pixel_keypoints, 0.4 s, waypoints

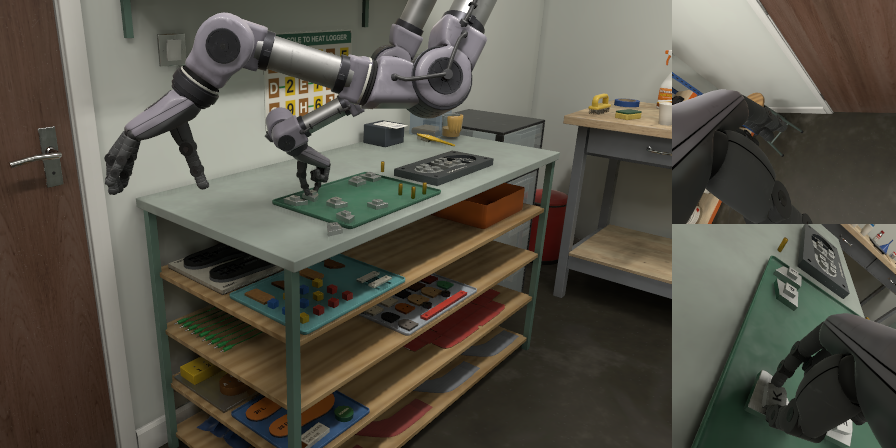R -66 -97 1706, -1 94 35, 82 -19 54, 7, tips 14 31 124, 22 62 125, 5 43 68, -11 40 60, -27 38 54. L -254 -61 888, -1 94 35, 100 -1 5, 96, tips 15 12 123, 26 -105 124, 5 -106 125, -16 -106 122, -40 -102 103. Base. Camera 1389, 1 -94 -35

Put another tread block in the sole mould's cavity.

R475369494473434496479432493t502511497i499491497m500500497r500501497l500501498 L318311500t500500500 B500500500
